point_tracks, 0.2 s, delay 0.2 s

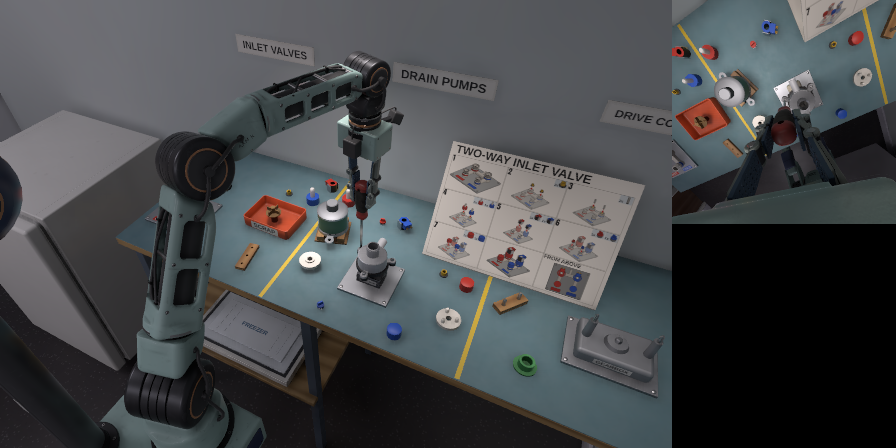R 60 -65 995, 2 73 69, 78 42 -47, 31. Base. Camera 868, -2 -74 -68
0: (363.1, 148.2, 0.913)
1: (352.9, 189.3, 1.007)
2: (371.2, 198.1, 0.983)
base: (0.000, 0.000, 0.000)

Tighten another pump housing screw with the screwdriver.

0: (363.0, 145.4, 0.909)
1: (357.2, 190.5, 0.994)
2: (366.0, 192.1, 0.989)
